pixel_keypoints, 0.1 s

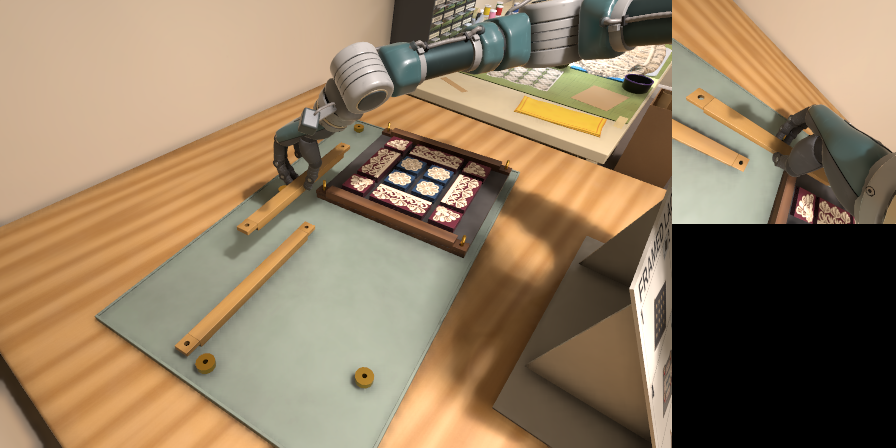R -63 -77 735, -1 76 64, -85 -34 40, 18, tips 15 30 124, 24 63 125, 6 63 125, -10 43 56, -22 42 51. Base. Camera 522, 3 -75 -66

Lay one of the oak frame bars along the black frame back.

R482316560489412558479407549t501512497i499494498m500494498r500500500l500500500
